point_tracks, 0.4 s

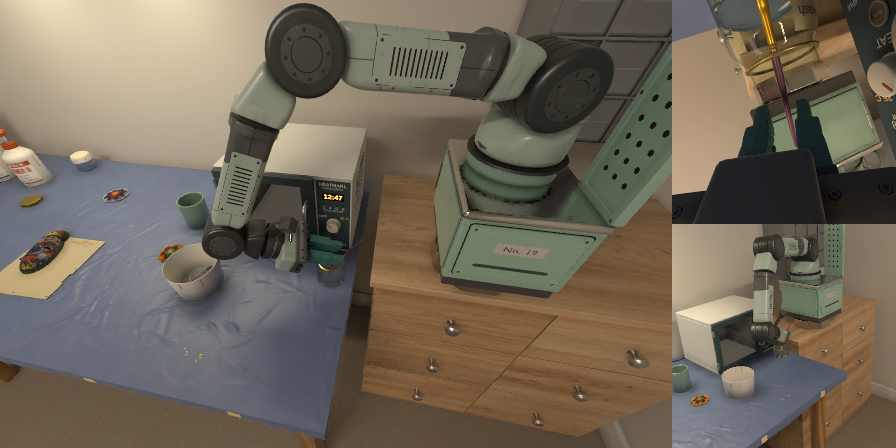R -1 62 604, 90 20 38, -7 -81 59, 23. Camera 556, -1 -74 -67
0: (279.5, 242.2, 0.558)
1: (335.3, 260.8, 0.592)
2: (333.9, 243.4, 0.617)

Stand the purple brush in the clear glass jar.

0: (247.1, 232.4, 0.527)
1: (308.0, 261.6, 0.549)
2: (307.4, 226.7, 0.598)
